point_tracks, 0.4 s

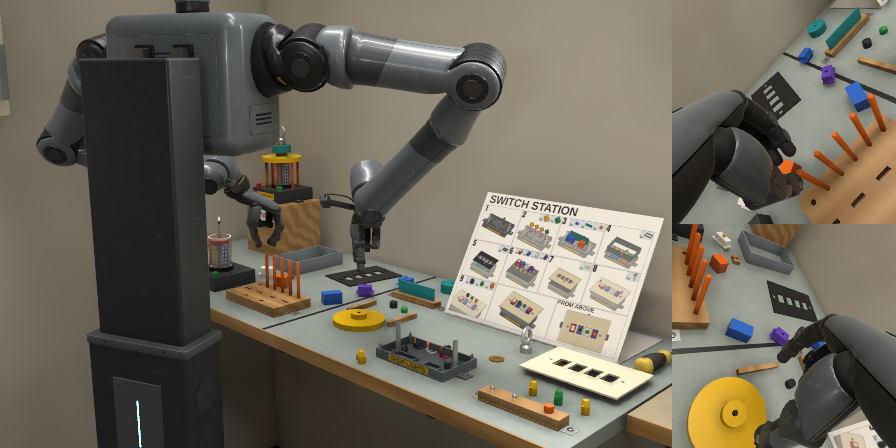R 55 81 1673, 1 98 22, 5 -22 98, 46, tips 16 4 123, 27 88 125, 6 44 75, -13 40 66. L -172 40 1863, 1 98 21, -88 11 -46, 18, tips 17 -29 124, 25 -64 125, 6 -64 125, -13 -40 66. Base. Camera 581, -1 -98 -21
0: (360.1, 206.2, 1.647)
1: (359.9, 264.1, 1.641)
2: (360.4, 256.2, 1.705)
3: (0.016, 0.004, 0.123)
4: (0.027, 0.088, 0.125)
5: (0.006, 0.044, 0.075)
6: (-0.013, 0.040, 0.066)
10: (262.7, 190.9, 1.838)
11: (257.2, 240.4, 1.854)
12: (271.6, 238.5, 1.872)
13: (0.017, -0.029, 0.124)
14: (0.025, -0.064, 0.125)
15: (0.006, -0.064, 0.125)
16: (-0.013, -0.040, 0.066)
base: (0.000, 0.000, 0.000)

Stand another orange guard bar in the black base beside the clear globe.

5: (0.006, 0.044, 0.074)
10: (263.1, 202.3, 1.844)
11: (257.7, 251.7, 1.861)
12: (272.1, 249.6, 1.878)
14: (0.025, -0.063, 0.125)
15: (0.006, -0.065, 0.125)
16: (-0.013, -0.041, 0.066)
